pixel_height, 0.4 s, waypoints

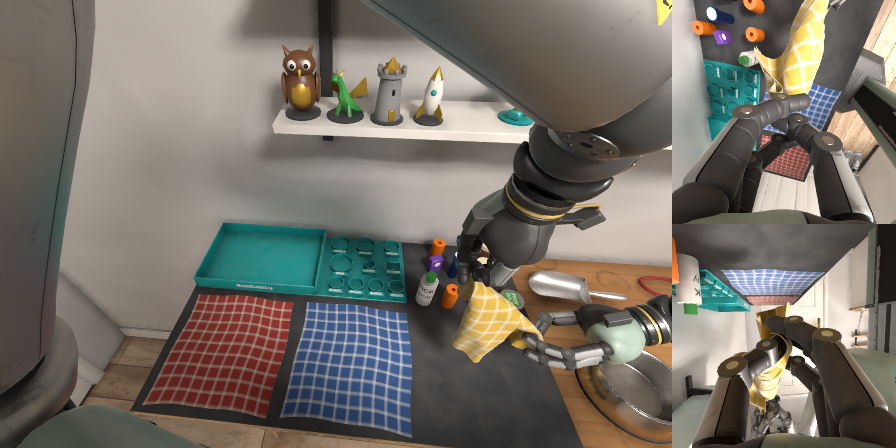R 341 501 220, -90 43 0, 2 4 -100, 0, tips 0 -4 145, 23 -8 143, 0 11 149, -23 -6 143. L 203 337 257, 1 98 17, -1 17 -98, 0, tips 0 -6 140, 23 15 138, 0 -16 152, -23 15 139. Base. Camera 651, 0 69 72, 100 0 0

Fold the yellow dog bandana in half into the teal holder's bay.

R552338175503508493501t500515492i500499500m500483494r500500500 L472274302501500500500t500485488i500500500m500534484r500500500 B500500500
